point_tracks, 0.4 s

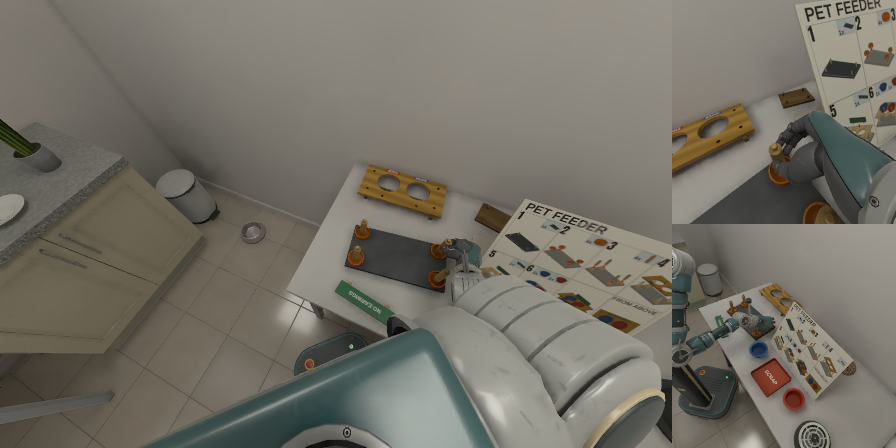R 348 68 698, -23 -20 95, 94 -31 16, 13, tips 15 32 125, 24 62 126, 6 58 125, -10 43 56, -22 42 51. Base. Camera 725, 0 -51 -86
0: (479.9, 258.7, 0.584)
1: (442.9, 246.8, 0.696)
2: (452.0, 243.3, 0.701)
3: (0.015, 0.032, 0.125)
4: (0.024, 0.062, 0.126)
5: (0.006, 0.058, 0.125)
6: (-0.010, 0.043, 0.056)
7: (-0.022, 0.042, 0.051)
base: (0.000, 0.000, 0.000)

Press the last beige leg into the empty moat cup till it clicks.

0: (478.4, 259.8, 0.590)
1: (443.7, 247.2, 0.703)
2: (449.2, 245.1, 0.706)
3: (0.017, 0.060, 0.113)
4: (0.022, 0.047, 0.121)
5: (0.005, 0.045, 0.119)
6: (-0.011, 0.042, 0.057)
